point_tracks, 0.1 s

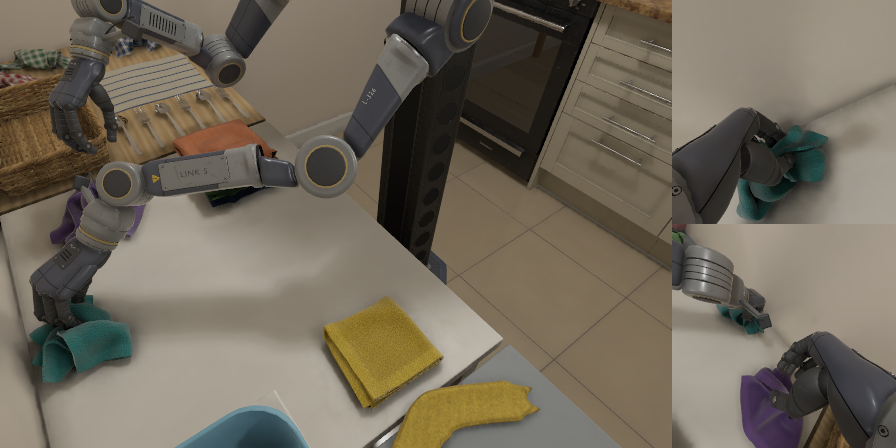R -427 -150 786, 11 80 59, -48 56 -68, 30, tips 15 24 124, 21 69 126, 4 69 125, -13 70 122, -28 72 109. L -431 141 704, -15 81 56, 64 -35 68, 3, tips 17 -41 122, 22 -59 126, 5 -58 126, -13 -53 122, -27 -53 109. Base. Camera 1415, 0 -70 -71
0: (67.7, 73.5, 0.715)
1: (110.3, 134.3, 0.803)
2: (86.8, 146.3, 0.769)
3: (0.015, 0.024, 0.124)
4: (0.021, 0.069, 0.126)
5: (0.004, 0.069, 0.125)
6: (-0.013, 0.070, 0.122)
7: (-0.028, 0.072, 0.109)
10: (53.2, 252.6, 0.636)
11: (76.2, 306.5, 0.712)
12: (61.4, 313.3, 0.697)
13: (0.017, -0.041, 0.122)
14: (0.022, -0.059, 0.126)
15: (0.005, -0.058, 0.126)
16: (-0.013, -0.053, 0.122)
17: (-0.027, -0.053, 0.109)
base: (0.000, 0.000, 0.000)

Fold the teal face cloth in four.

0: (70.9, 69.0, 0.721)
1: (111.9, 129.5, 0.810)
2: (89.2, 141.4, 0.775)
5: (0.005, 0.070, 0.125)
7: (-0.027, 0.072, 0.109)
10: (51.7, 246.6, 0.627)
11: (74.0, 302.2, 0.702)
12: (60.6, 308.1, 0.688)
13: (0.021, -0.078, 0.100)
14: (0.020, -0.032, 0.113)
15: (0.005, -0.044, 0.119)
16: (-0.013, -0.049, 0.121)
17: (-0.027, -0.052, 0.109)
